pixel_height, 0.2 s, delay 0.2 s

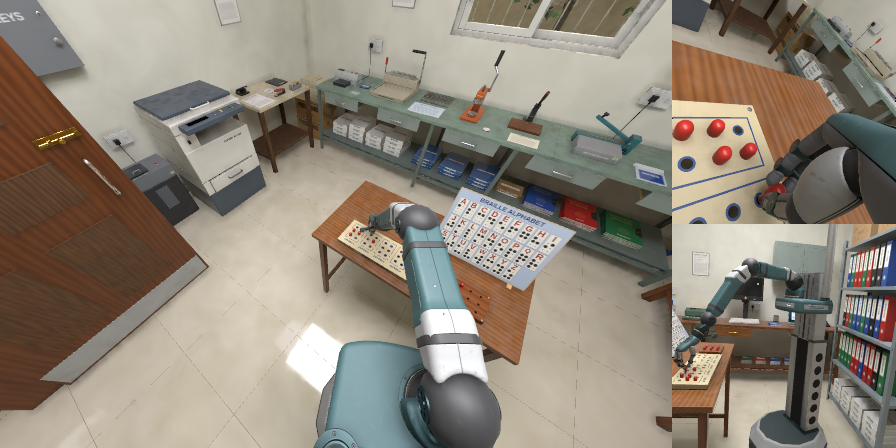R 180 900 688, 0 100 0, 0 0 100, 7, tips 15 35 124, 22 56 125, 4 58 125. Base. Camera 962, 0 78 63, 100 0 0

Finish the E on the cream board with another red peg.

R370231053500500500493t501512496i499492497m500495498 B500500500
